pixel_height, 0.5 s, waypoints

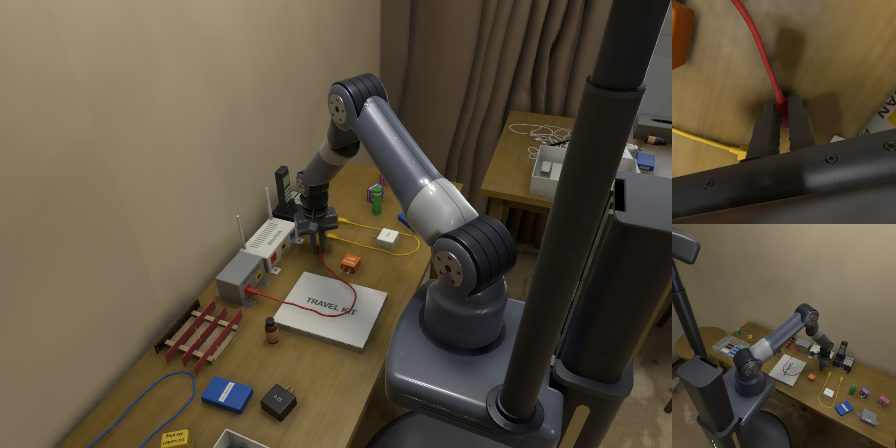R -88 879 1058, 0 100 0, -96 0 -26, 12. Base. Camera 894, -3 60 80, 100 4 0

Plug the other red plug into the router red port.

R305245047501454500489 B500500500
